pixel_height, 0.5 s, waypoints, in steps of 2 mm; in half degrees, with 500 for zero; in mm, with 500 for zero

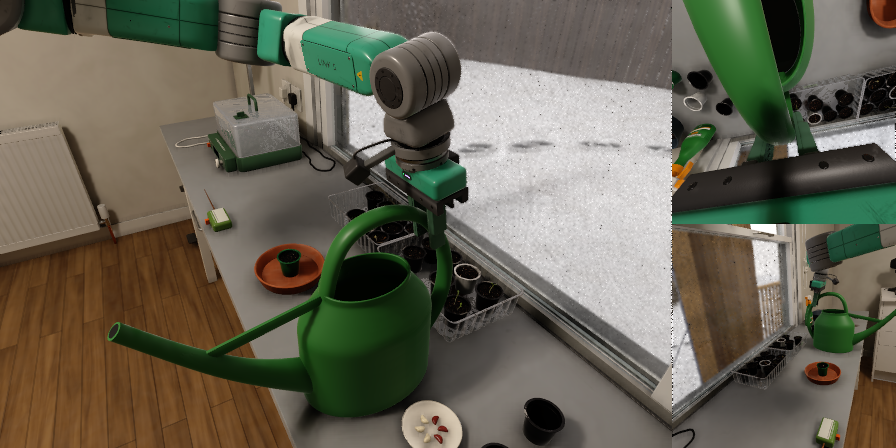R 121 332 484, 18 98 9, -45 0 89, 26. Camera 1375, -2 54 84, 100 3 0

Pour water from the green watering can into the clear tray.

R391217543512500476474
